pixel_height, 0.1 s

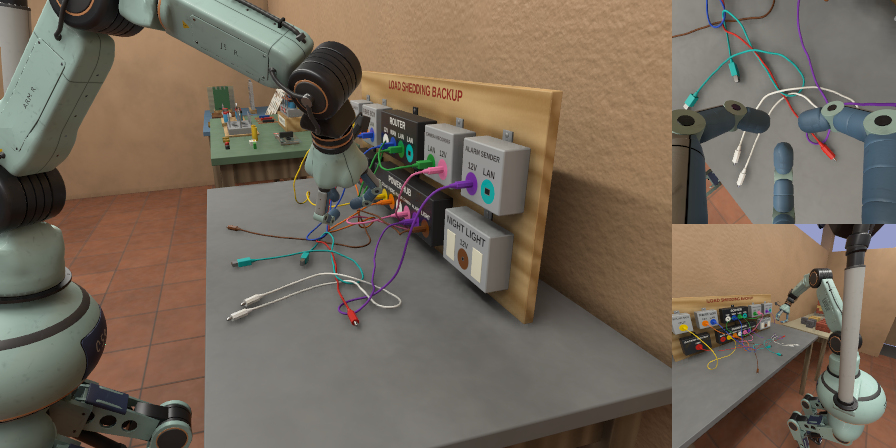R 0 252 742, 6 86 51, 50 42 -76, 27, tips 0 -22 133, 19 11 133, -19 10 133. Base. Camera 424, -1 35 93, 100 4 0

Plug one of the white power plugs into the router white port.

R330214158492473501501t500499500i500500500m500500500
